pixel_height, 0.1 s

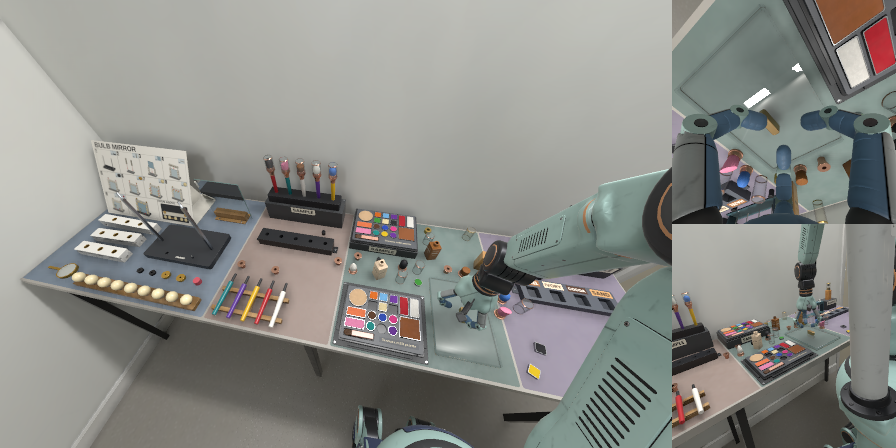R 351 643 242, -1 100 0, -24 0 97, 41, tips 0 -29 133, 25 14 132, -25 14 132. Base. Camera 713, 0 75 66, 100 0 0

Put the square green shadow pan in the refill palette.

R478313070499509499501t500499500i500500500m500500500 B500500500
